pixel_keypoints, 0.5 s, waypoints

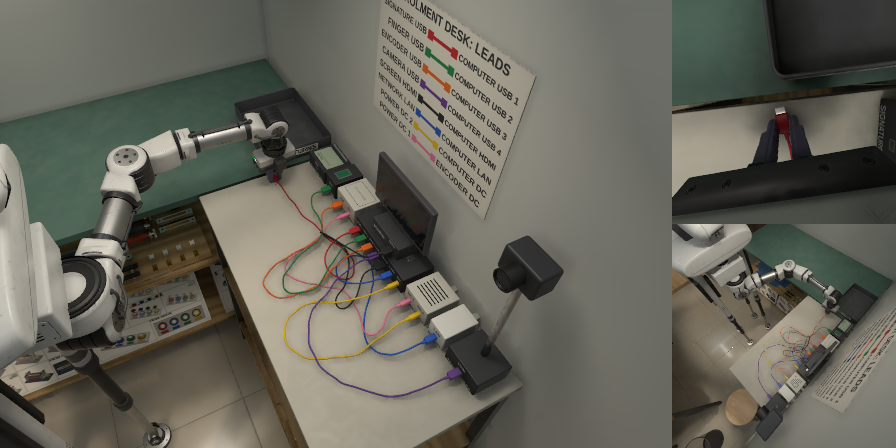R -182 -139 1401, -10 54 84, 84 -41 36, 16. Base. Camera 976, 1 -66 -75

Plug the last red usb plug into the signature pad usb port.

R435381487434423491439420486 B500500500
